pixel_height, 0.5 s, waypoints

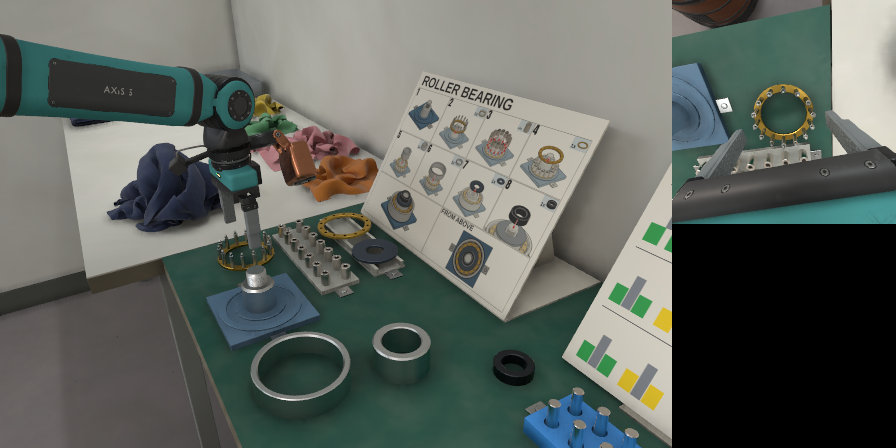R -194 428 847, 0 100 0, -50 0 86, 110. Camera 486, -3 45 89, 100 6 0

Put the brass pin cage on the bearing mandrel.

R244246019
